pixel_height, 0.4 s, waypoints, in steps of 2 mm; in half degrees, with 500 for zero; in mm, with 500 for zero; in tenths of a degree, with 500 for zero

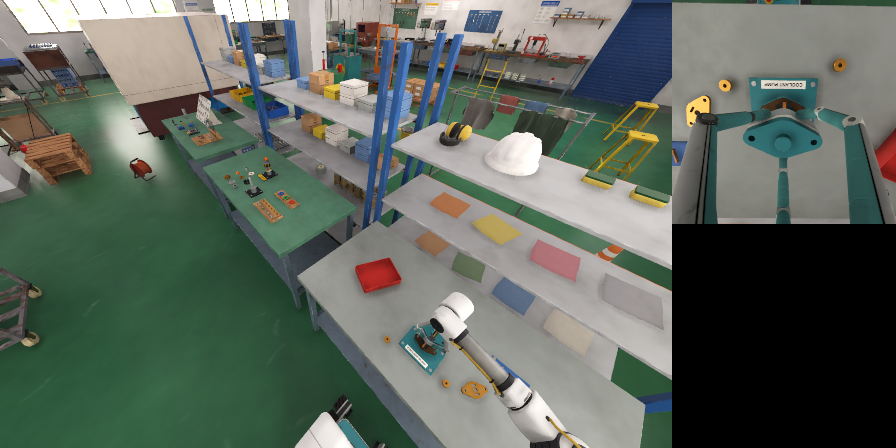R 386 998 320, 0 100 0, -21 0 98, 54, tips 0 -29 197, 23 14 198, -39 21 200. Base. Camera 1986, 0 71 71, 100 0 0

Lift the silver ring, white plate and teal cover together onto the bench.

R427340510500500500485t499520495i471497491m543476485
